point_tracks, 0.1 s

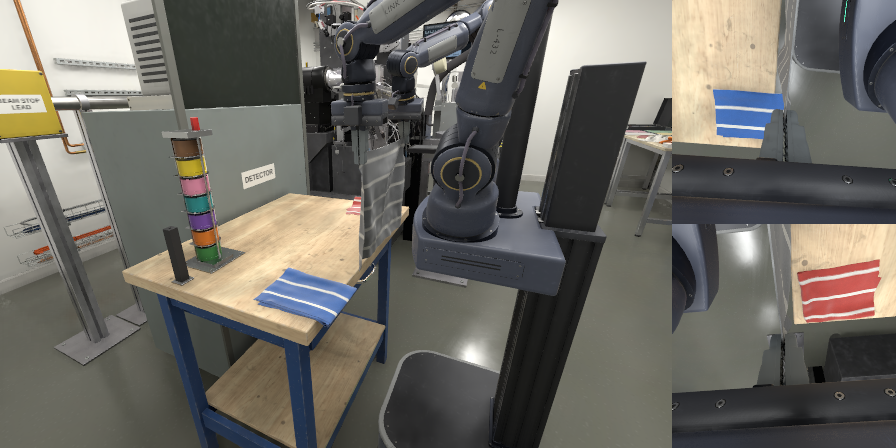R 222 -274 999, 16 78 61, -90 -14 42, 2. L 55 -147 689, 6 89 44, 90 14 -42, 2. Base. Camera 1247, -3 -93 -37
0: (402.6, 100.4, 0.926)
1: (407.1, 138.2, 0.995)
2: (400.4, 138.1, 1.004)
10: (358.1, 99.4, 0.636)
11: (364.3, 157.4, 0.684)
12: (355.2, 156.9, 0.693)
base: (0.000, 0.000, 0.000)

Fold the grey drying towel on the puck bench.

0: (400.4, 111.9, 0.941)
1: (404.8, 148.4, 1.010)
2: (398.7, 148.2, 1.018)
10: (355.8, 116.3, 0.651)
11: (361.9, 171.8, 0.699)
12: (353.5, 171.2, 0.708)
